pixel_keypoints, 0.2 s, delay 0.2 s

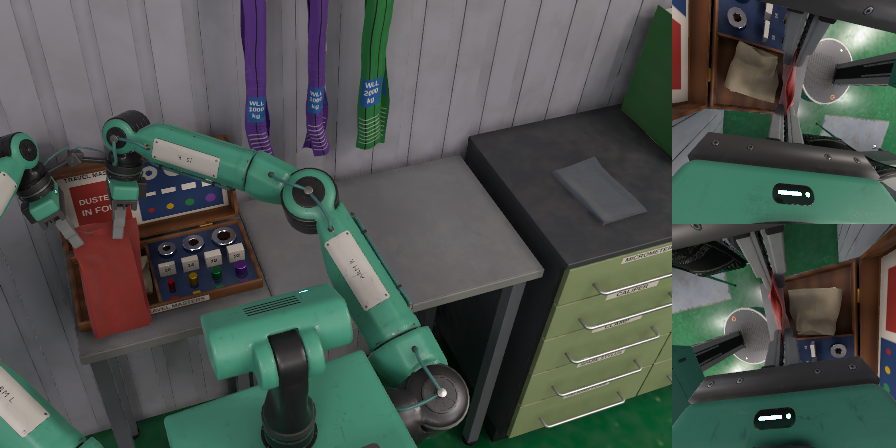R -430 14 1512, -21 88 42, -34 -47 82, 3. L -505 30 1491, 37 74 56, 33 46 -82, 3. Base. Camera 1282, 3 -71 -70

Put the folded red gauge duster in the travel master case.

R287421520281504522281498519 L206445521241517523241511519 B500500500
